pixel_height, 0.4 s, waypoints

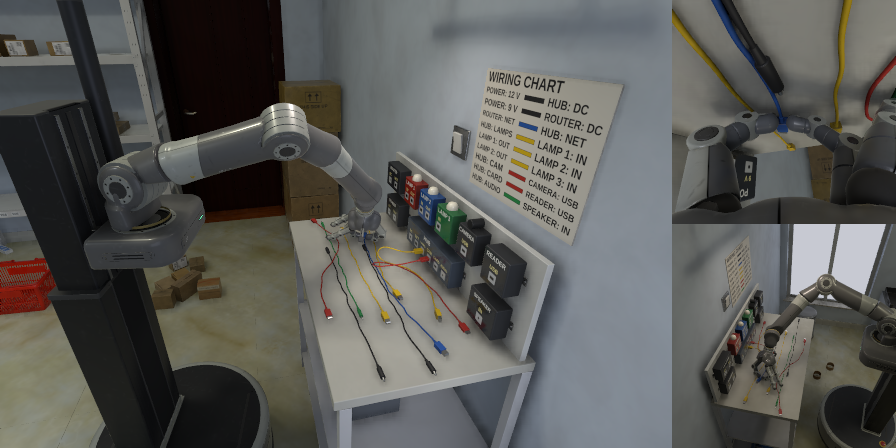R 99 663 1203, 4 86 50, -97 -8 21, 9, tips 0 -19 157, 30 125 157, 0 13 159, -30 121 160. Camera 671, 0 45 89, 100 1 0

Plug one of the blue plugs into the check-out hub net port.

R362235014500500496491t500516491i500485513m500476485r500488509
